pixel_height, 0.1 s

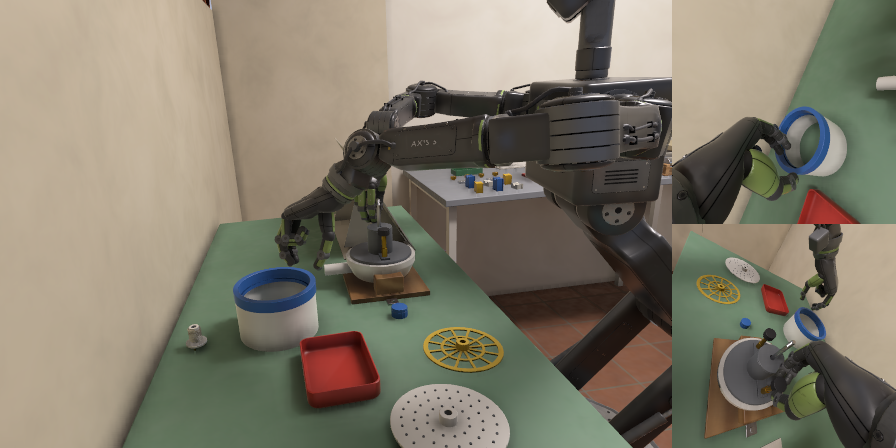R 66 312 1010, 0 100 0, -49 0 -87, 17, tips 17 30 124, 23 63 125, 6 61 125, -10 41 56, -22 42 51. L -76 304 744, -17 97 -19, 90 7 -43, 35, tips 15 -22 124, 24 -72 125, 6 -71 126, -10 -40 66, -22 -39 60. Base. Camera 457, -2 31 95, 100 7 0

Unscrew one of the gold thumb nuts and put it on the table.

R373214144499486501486t499519494i499489497m500491496r499501499l500500500 L304259153t500500500i500500500m500500500r500500500l500500499 B500500500
